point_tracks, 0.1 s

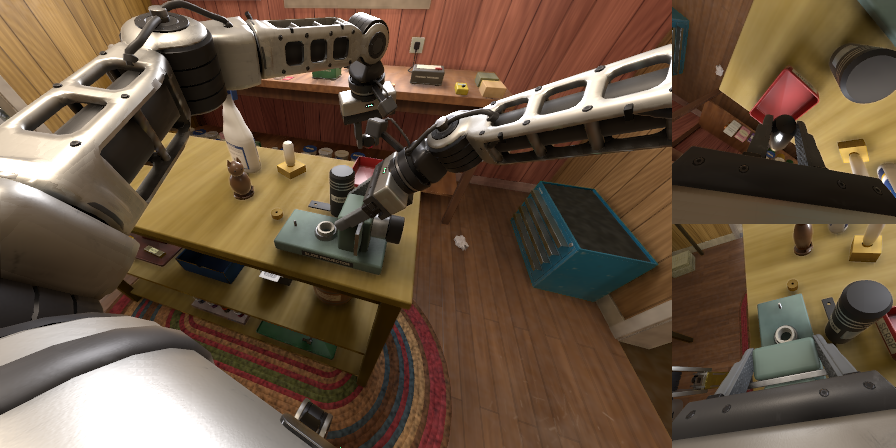R 25 -30 434, -65 37 66, 30 -67 68, 79. L 79 -207 557, 14 50 85, -98 21 4, 31. Base. Head 27 45. Camera 1296, 0 -71 -71
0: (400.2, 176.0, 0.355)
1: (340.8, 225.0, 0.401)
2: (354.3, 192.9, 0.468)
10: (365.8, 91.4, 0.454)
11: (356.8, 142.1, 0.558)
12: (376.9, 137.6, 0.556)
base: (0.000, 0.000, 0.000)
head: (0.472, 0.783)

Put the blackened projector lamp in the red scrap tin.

0: (400.2, 176.0, 0.355)
1: (341.6, 223.1, 0.404)
2: (353.7, 194.3, 0.465)
10: (370.3, 105.3, 0.476)
11: (359.7, 146.7, 0.587)
12: (377.3, 144.4, 0.584)
head: (0.471, 0.780)
